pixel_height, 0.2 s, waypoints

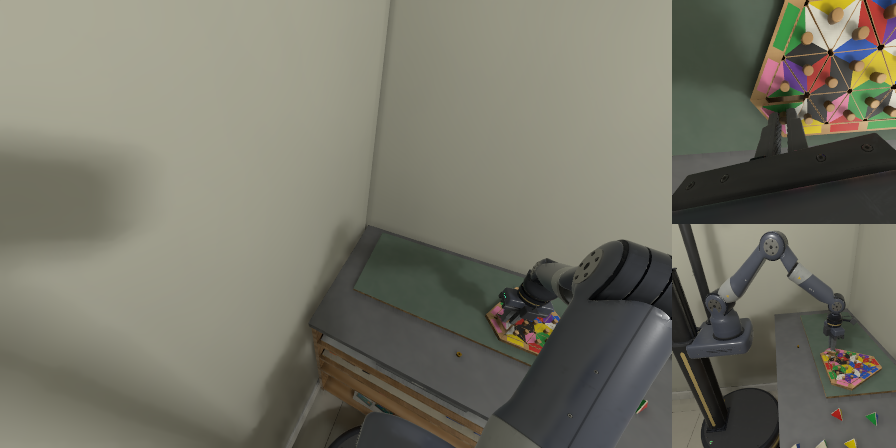R 545 703 351, -1 100 -1, 96 1 -27, 11. Base. Camera 768, 0 66 75, 100 0 0

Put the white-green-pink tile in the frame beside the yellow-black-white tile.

R508319061500501500489 B500500500
